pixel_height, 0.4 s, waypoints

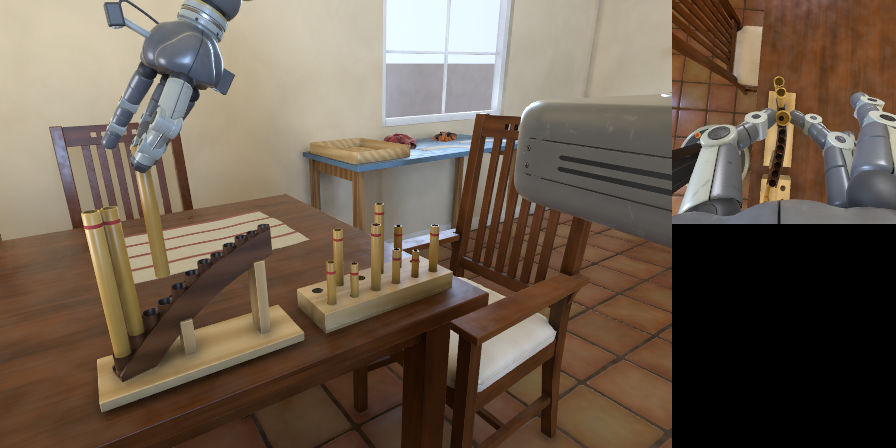R -257 76 540, -44 85 -28, -53 0 85, 14, tips 0 -21 175, 30 95 176, 0 16 178, -30 98 175. Camera 402, -1 32 95, 100 3 0

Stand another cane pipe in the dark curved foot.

R130176297501499501486t500512496i500500500m500479491r500500500
